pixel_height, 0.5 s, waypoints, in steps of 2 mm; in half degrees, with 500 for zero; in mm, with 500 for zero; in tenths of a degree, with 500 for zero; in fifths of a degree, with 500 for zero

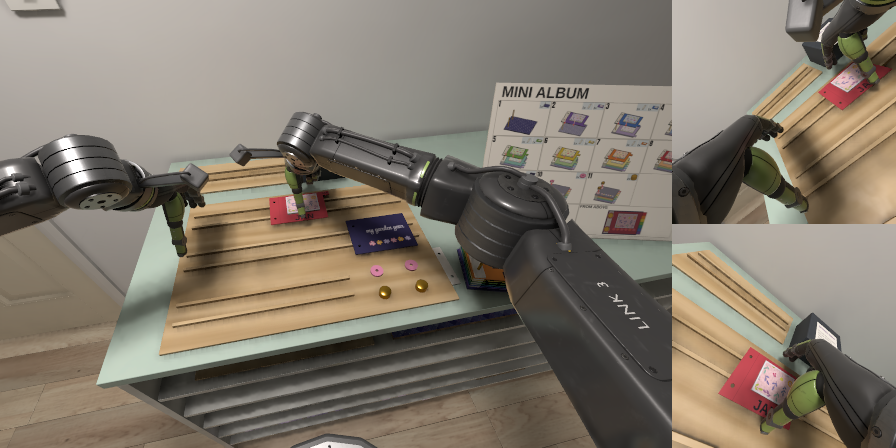R -82 426 504, 0 100 1, -18 -1 98, 96, tips 15 -10 124, 23 104 125, 7 104 126, -10 40 66, -21 39 59. L -265 384 371, -1 100 2, 9 2 -100, 96, tips 15 12 123, 21 -106 124, 4 -106 126, -12 -107 122, -28 -104 102. Base. Head 6 46. Camera 1277, 0 72 70, 100 0 0

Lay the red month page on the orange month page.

R299205410501498500500t500500500i500501500m500500500r500500500l500500500 L189223447t500500500i500500501m500500500r500500500l500500501 B500500500
